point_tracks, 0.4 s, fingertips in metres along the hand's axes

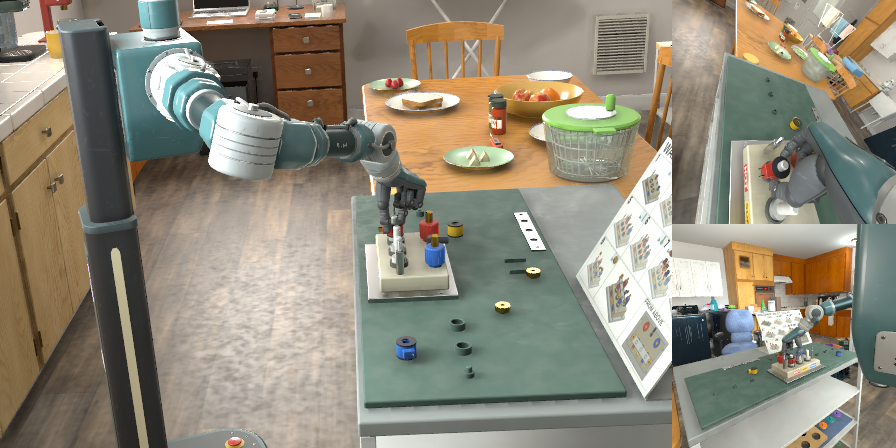R 113 -4 1786, 3 92 40, 58 -34 74, 21, tips 15 21 124, 15 69 126, 7 45 63, -10 43 56, -22 42 51. Base. Camera 1548, -5 -93 -36
0: (394.2, 161.5, 1.737)
1: (388.6, 224.4, 1.770)
2: (400.0, 217.0, 1.801)
3 thumb: (0.015, 0.021, 0.124)
4 index: (0.015, 0.069, 0.126)
5 middle: (0.007, 0.045, 0.063)
6 ring: (-0.010, 0.043, 0.056)
7 little: (-0.022, 0.042, 0.051)
base: (0.000, 0.000, 0.000)

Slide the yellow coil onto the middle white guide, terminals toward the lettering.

0: (397.9, 142.7, 1.733)
1: (391.0, 206.4, 1.765)
2: (404.8, 198.9, 1.797)
3 thumb: (0.015, 0.018, 0.124)
4 index: (0.015, 0.076, 0.126)
5 middle: (0.006, 0.044, 0.073)
6 ring: (-0.010, 0.041, 0.064)
7 little: (-0.021, 0.039, 0.056)
